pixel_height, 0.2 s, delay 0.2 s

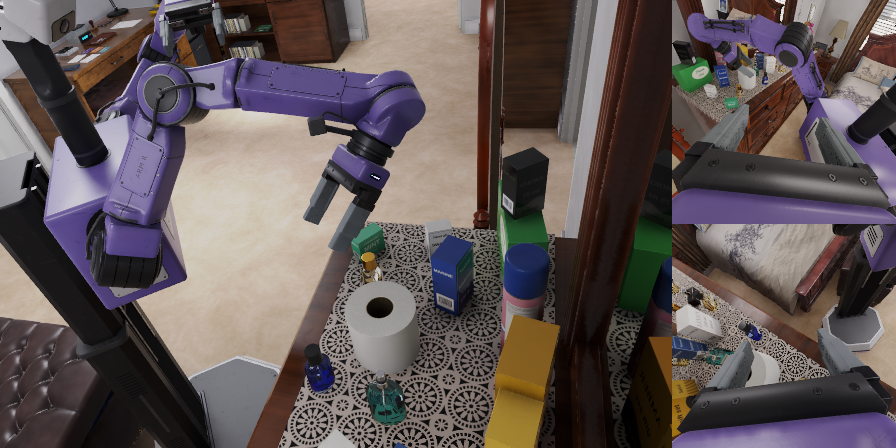R -105 492 580, -60 69 -40, -45 13 89, 90. L -341 315 989, 14 35 -92, -99 -2 -16, 94. Camera 669, -12 64 76, 98 18 0

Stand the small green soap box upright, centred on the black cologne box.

R337215154506439513500 L193041354
